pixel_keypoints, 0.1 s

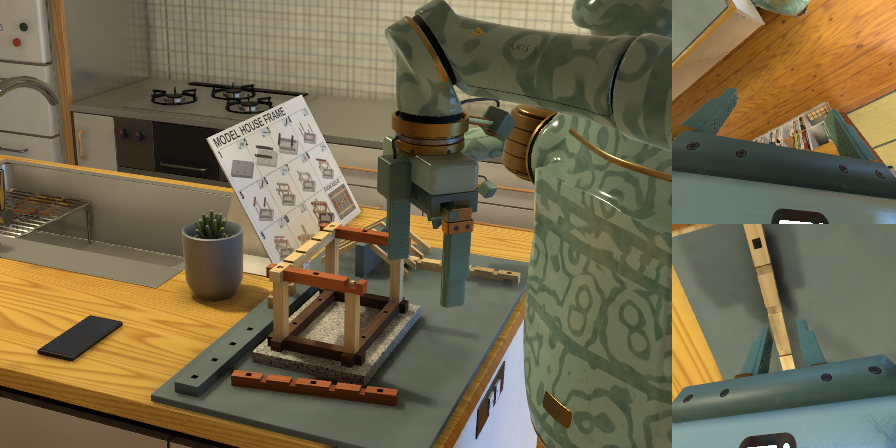R 234 62 1812, 18 95 24, -38 29 -88, 32. L 84 43 908, -1 94 34, 35 33 -88, 110. Base. Camera 732, 1 -94 -34

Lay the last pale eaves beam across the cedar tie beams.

R610458502623540504616554504 B500500500
